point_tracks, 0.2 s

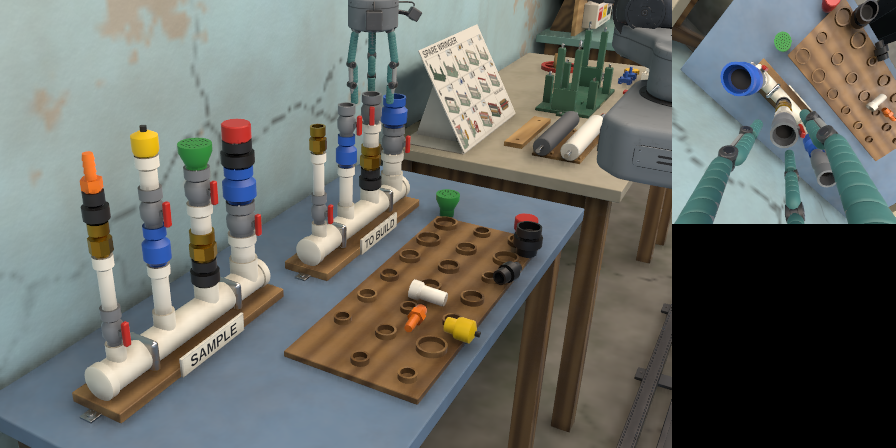R 75 -268 1590, 1 90 43, 86 22 -47, 67. Base. Camera 1504, 0 -90 -43
0: (371.8, 35.1, 1.539)
1: (352.7, 90.7, 1.610)
2: (389.6, 96.4, 1.570)
base: (0.000, 0.000, 0.000)

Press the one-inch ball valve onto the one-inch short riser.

0: (371.8, 45.6, 1.547)
1: (352.6, 100.3, 1.619)
2: (389.3, 106.4, 1.579)
